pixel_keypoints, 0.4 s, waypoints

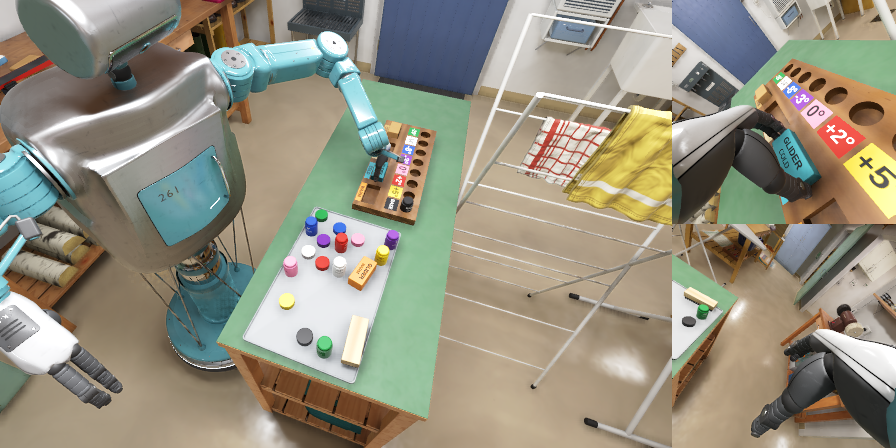R -341 188 458, -5 63 78, 81 48 -34, 96, tips 15 -12 123, 21 106 124, 4 106 125. L 145 -185 1125, -2 62 78, -32 74 -60, 77, tips 15 0 125, 24 -92 125, 6 -92 125. Base. Camera 797, 4 -63 -78

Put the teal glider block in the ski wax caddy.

R191654500 L547372501540428505545404497t501488500i500506500m500506499 B500500500
